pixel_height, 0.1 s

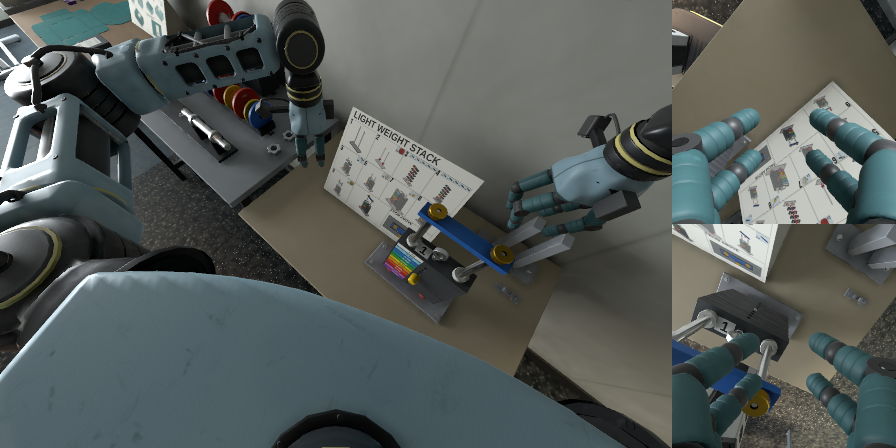R 318 321 172, -1 100 2, 97 2 -24, 36, tips 19 -26 131, 19 26 131, -19 26 131, -19 -26 131. L -54 385 372, -1 100 0, -7 0 100, 37, tips 19 27 131, 19 -26 131, -19 -27 131, -19 26 131. Base. Camera 713, 0 90 44, 100 0 0

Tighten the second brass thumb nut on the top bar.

R534199365502500499501i500500500m500500500r500500500 L311152328500500500499t500500500i500500500m500500500r500500500 B500500500
